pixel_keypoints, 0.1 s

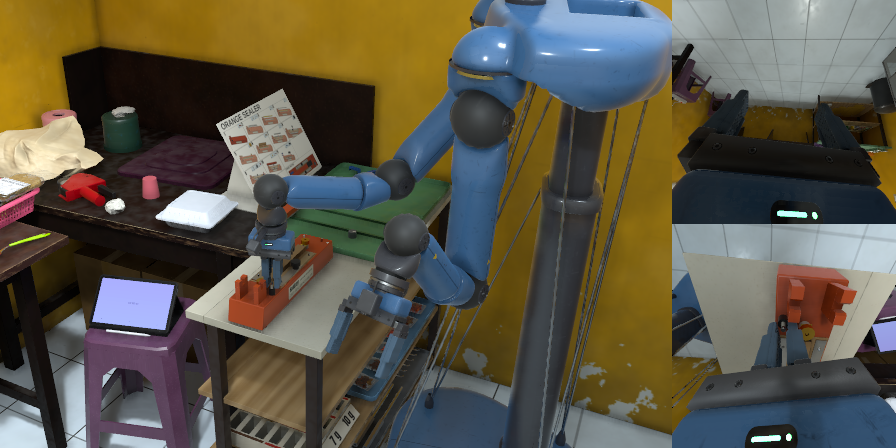R -145 129 1606, -2 89 45, -98 -10 14, 13. L 37 227 1187, -37 93 -3, 78 29 -55, 94. Base. Camera 932, 2 -89 -45

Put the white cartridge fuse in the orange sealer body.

R435513500444584500428582500 L547600500 B500500500
